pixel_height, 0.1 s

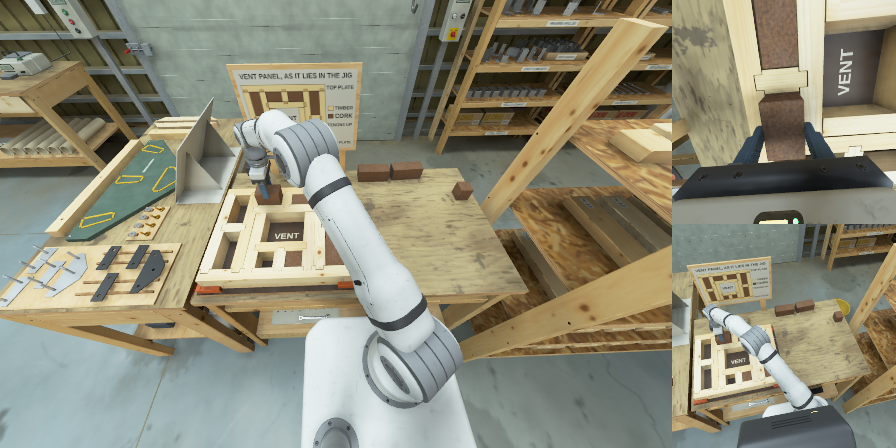R -258 583 621, 0 100 0, 4 0 -100, 56. Base. Head -2 52. Camera 718, 0 79 62, 100 0 0

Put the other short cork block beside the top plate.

R267191120500500500489 B500500500 E500499
